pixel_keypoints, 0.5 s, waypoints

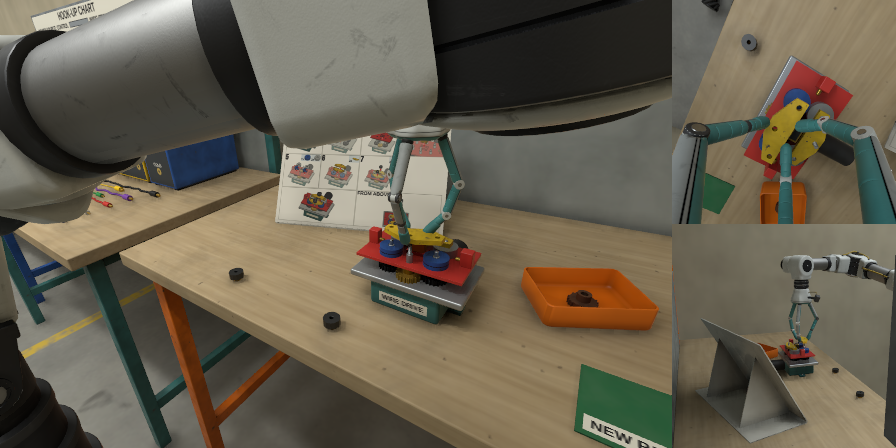R 119 9 546, 5 90 42, 58 -37 73, 33, tips 0 -27 200, 17 13 198, -17 13 198. Base. Camera 1205, -5 -90 -42

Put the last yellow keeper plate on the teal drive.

R578416518570534527581519507t500510498i496494498m504494498 B500500500
